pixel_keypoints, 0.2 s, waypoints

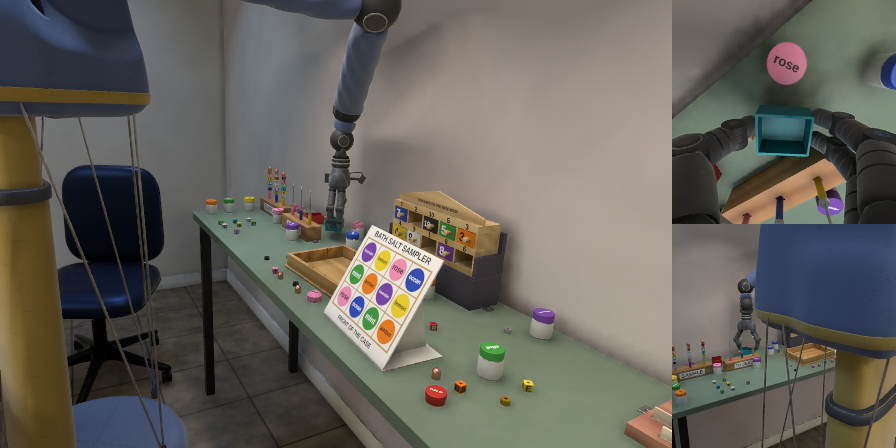R 5 -15 1550, -5 96 26, -18 25 -95, 60, tips 0 -41 176, 15 41 178, -15 41 178. Base. Camera 442, 4 -97 -26

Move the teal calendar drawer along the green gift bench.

R503418493503469488497474498t500513497i500488498m500488498 B500500500
